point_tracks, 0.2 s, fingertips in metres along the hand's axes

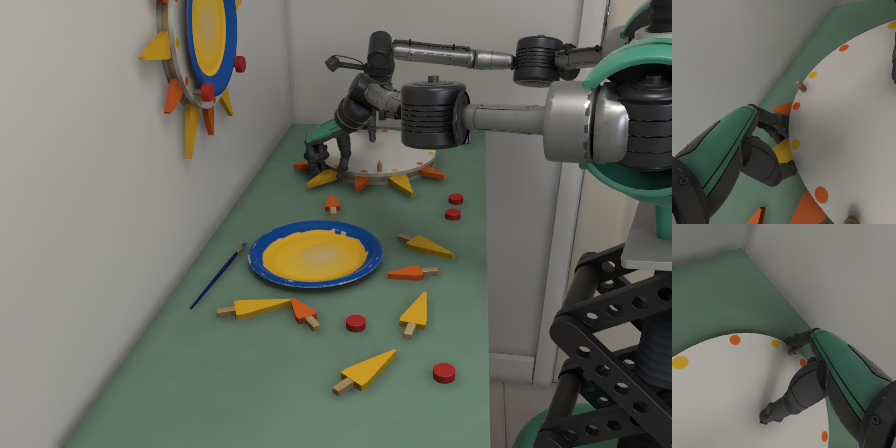R 82 -213 1640, 4 96 29, -3 -29 96, 96, tips 16 -12 123, 24 108 123, 6 106 126, -10 40 66, -21 39 60. L -14 -112 1482, 1 88 47, 83 26 -49, 31, tips 15 -21 124, 24 -67 125, 6 -68 125, -10 -43 56, -22 -42 50. Base. Camera 603, -3 -89 -46
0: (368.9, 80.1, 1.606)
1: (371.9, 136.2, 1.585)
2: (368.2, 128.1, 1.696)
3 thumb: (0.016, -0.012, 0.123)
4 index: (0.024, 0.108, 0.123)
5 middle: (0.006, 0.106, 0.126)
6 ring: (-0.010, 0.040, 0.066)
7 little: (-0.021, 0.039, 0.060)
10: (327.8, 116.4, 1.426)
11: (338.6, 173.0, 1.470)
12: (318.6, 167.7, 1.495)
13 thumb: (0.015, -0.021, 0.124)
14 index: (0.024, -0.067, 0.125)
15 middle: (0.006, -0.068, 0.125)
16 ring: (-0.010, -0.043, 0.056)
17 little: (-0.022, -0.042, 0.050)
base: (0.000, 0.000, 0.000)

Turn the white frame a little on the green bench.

0: (368.2, 80.9, 1.605)
1: (371.3, 136.7, 1.586)
2: (367.6, 129.4, 1.691)
3 thumb: (0.016, -0.013, 0.123)
4 index: (0.025, 0.109, 0.122)
5 middle: (0.006, 0.099, 0.127)
6 ring: (-0.010, 0.040, 0.065)
7 little: (-0.021, 0.039, 0.059)
10: (328.2, 116.5, 1.428)
11: (336.2, 172.2, 1.476)
12: (322.0, 168.5, 1.493)
13 thumb: (0.025, -0.055, 0.112)
14 index: (0.021, -0.054, 0.121)
15 middle: (0.006, -0.056, 0.121)
17 little: (-0.022, -0.042, 0.051)
